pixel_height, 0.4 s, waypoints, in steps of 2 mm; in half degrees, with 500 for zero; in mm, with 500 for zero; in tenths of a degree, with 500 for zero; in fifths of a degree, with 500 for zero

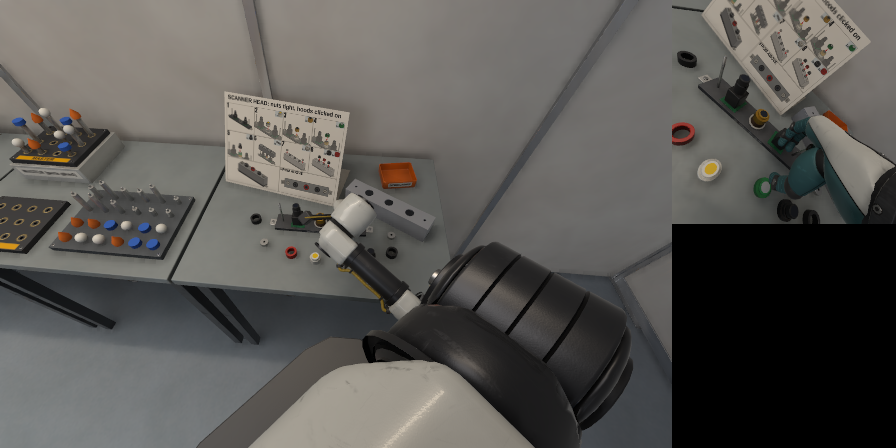R 15 632 459, 0 100 0, -6 0 100, 41, tips 15 19 124, 24 76 125, 6 75 125, -10 40 66, -21 39 59. Base. Head -41 53. Camera 1539, 0 80 60, 100 0 0

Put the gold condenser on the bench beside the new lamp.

R322211453500476499502t500498500i500499500m500501500r500500500l500500500 B500500500
